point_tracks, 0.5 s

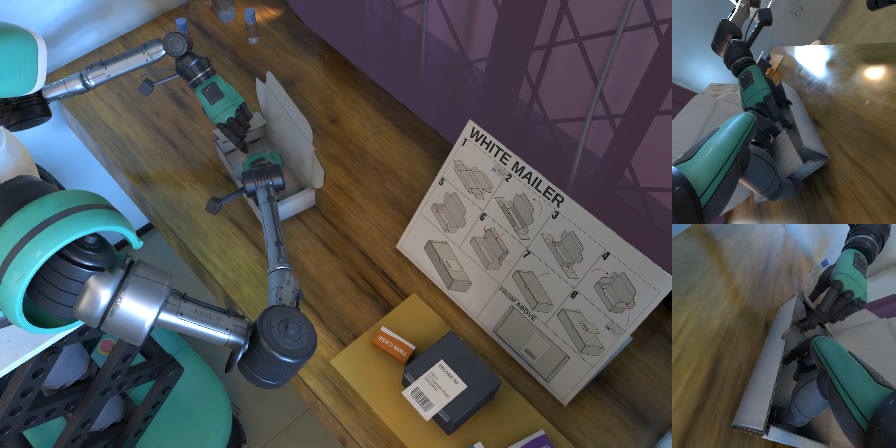R -138 -66 1442, 22 43 88, -41 -78 48, 42, tips 8 8 123, 14 87 125, 6 44 73, -10 40 65, -21 40 58. L -207 -177 1477, 34 54 77, -48 -61 63, 40, tips 15 -8 124, 15 -82 125, 6 -43 73, -10 -40 63, -22 -39 57. Base. Camera 1185, 0 -55 -84
0: (247.9, 161.0, 1.336)
1: (272.7, 202.4, 1.427)
2: (261.6, 179.2, 1.457)
3: (0.008, 0.008, 0.123)
4: (0.014, 0.087, 0.125)
5: (0.006, 0.044, 0.073)
6: (-0.010, 0.040, 0.065)
7: (-0.021, 0.040, 0.058)
10: (208.7, 99.4, 1.385)
11: (230.4, 130.7, 1.496)
12: (241.7, 145.9, 1.459)
13: (0.015, -0.008, 0.124)
14: (0.015, -0.082, 0.125)
15: (0.006, -0.043, 0.073)
16: (-0.010, -0.040, 0.063)
17: (-0.022, -0.039, 0.057)
base: (0.000, 0.000, 0.000)

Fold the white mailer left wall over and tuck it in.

0: (250.6, 167.2, 1.348)
1: (273.9, 208.4, 1.438)
2: (263.0, 185.2, 1.468)
3: (0.015, 0.007, 0.124)
4: (0.015, 0.086, 0.126)
7: (-0.021, 0.040, 0.057)
10: (199.8, 86.5, 1.410)
11: (230.2, 129.4, 1.498)
12: (236.6, 137.7, 1.443)
13: (0.014, -0.006, 0.124)
14: (0.015, -0.085, 0.125)
15: (0.006, -0.043, 0.074)
16: (-0.010, -0.040, 0.066)
17: (-0.022, -0.039, 0.059)
base: (0.000, 0.000, 0.001)
